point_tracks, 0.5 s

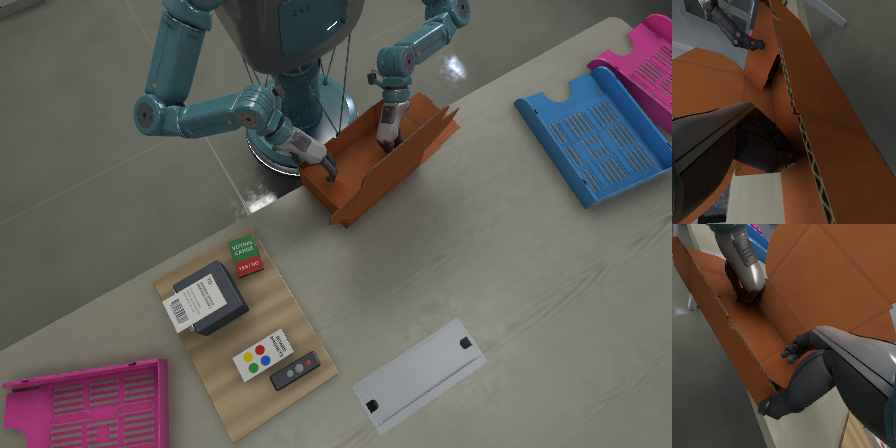R -52 -135 1026, 6 36 93, 90 39 -21, 73, tips 15 3 124, 21 91 126, 5 90 125. L 158 -185 1102, 40 51 76, 42 -84 34, 0, tips 13 -38 124, 19 -49 124, 3 -52 125. Base. Camera 1744, 0 -33 -94
0: (307.3, 138.9, 0.914)
1: (296.2, 159.3, 1.036)
2: (330.8, 173.5, 1.016)
3: (0.015, 0.003, 0.124)
4: (0.021, 0.091, 0.126)
5: (0.005, 0.090, 0.125)
10: (381.9, 118.0, 1.011)
11: (398.2, 147.6, 1.106)
12: (395.3, 153.7, 1.099)
13: (0.013, -0.038, 0.124)
14: (0.019, -0.049, 0.124)
15: (0.003, -0.052, 0.125)
base: (0.000, 0.000, 0.000)

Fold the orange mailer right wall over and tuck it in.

0: (316.1, 147.3, 0.915)
1: (302.4, 164.4, 1.036)
2: (335.9, 181.7, 1.019)
3: (0.015, 0.002, 0.124)
4: (0.021, 0.092, 0.126)
5: (0.003, 0.091, 0.126)
10: (382.4, 121.7, 1.023)
11: (398.3, 150.0, 1.119)
12: (395.4, 156.1, 1.112)
13: (0.019, -0.069, 0.110)
14: (0.020, -0.034, 0.116)
15: (0.005, -0.042, 0.120)
